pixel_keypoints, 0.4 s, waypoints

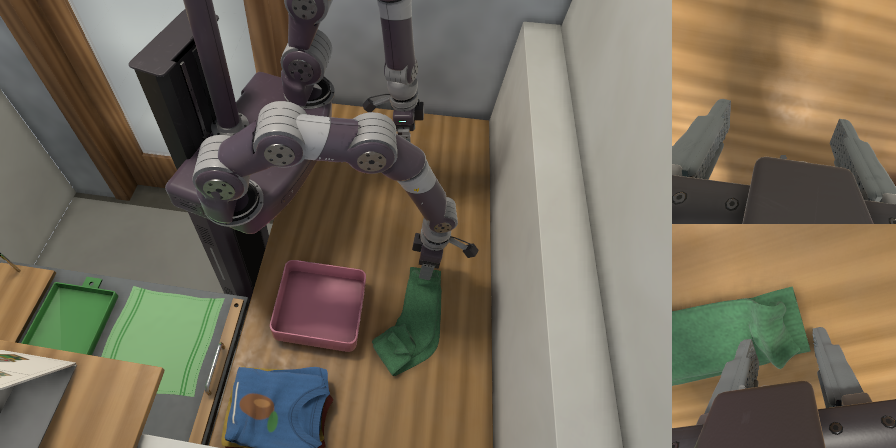R 233 105 1251, 1 56 83, 25 -80 54, 51. L 191 -226 1300, 19 58 79, -18 81 -56, 92. Base. Camera 1957, -1 -56 -83

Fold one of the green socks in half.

R595537510586590509590556509 L567321500 B500500500
